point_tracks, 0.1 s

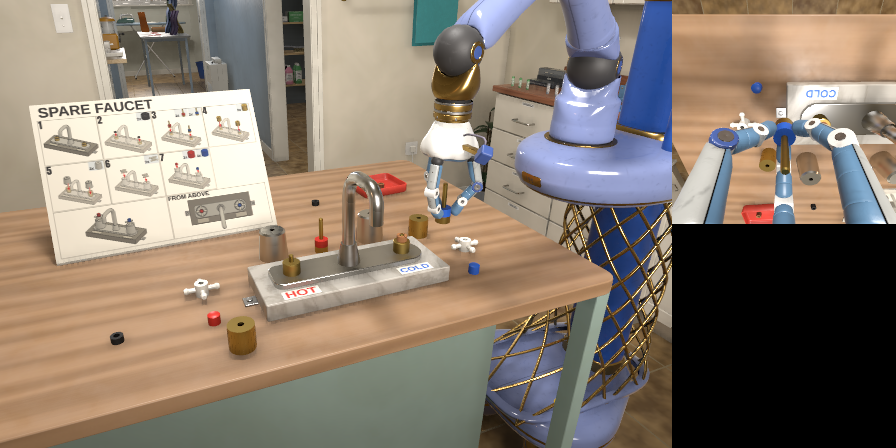R 183 -29 862, 0 91 41, -99 -6 13, 20, tips 0 -18 146, 17 9 146, -15 9 147. Base. Camera 1290, -1 -91 -41
0: (449.3, 136.1, 0.813)
1: (455.0, 206.3, 0.859)
2: (430.7, 205.0, 0.865)
3: (0.000, -0.018, 0.146)
4: (0.017, 0.009, 0.146)
5: (-0.015, 0.009, 0.147)
base: (0.000, 0.000, 0.000)

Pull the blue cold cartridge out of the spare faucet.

0: (480.6, 143.2, 0.822)
1: (480.4, 212.0, 0.870)
2: (465.0, 211.2, 0.873)
3: (0.000, -0.010, 0.143)
4: (0.005, 0.003, 0.141)
5: (-0.004, 0.002, 0.141)
